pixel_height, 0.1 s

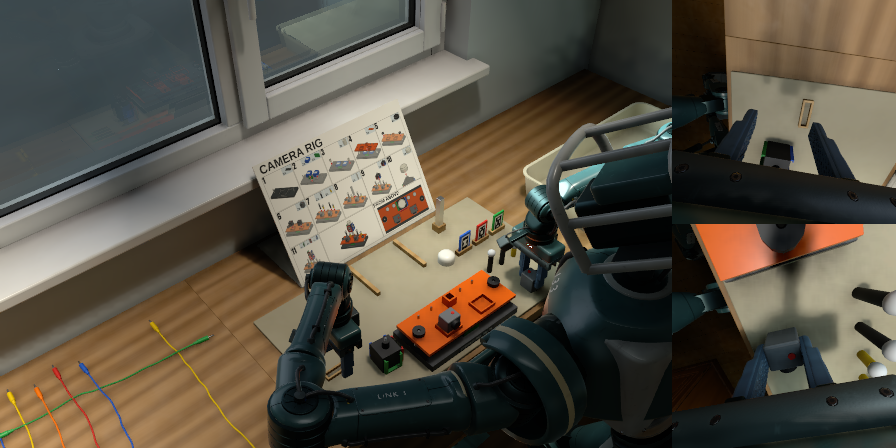R 373 1148 1121, 0 100 0, -57 0 82, 35. L -54 1072 853, 0 100 0, -53 0 85, 60. Base. Camera 1188, -3 65 76, 100 5 0

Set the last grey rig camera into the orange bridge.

R531271055500507500492 L336357115 B500500500
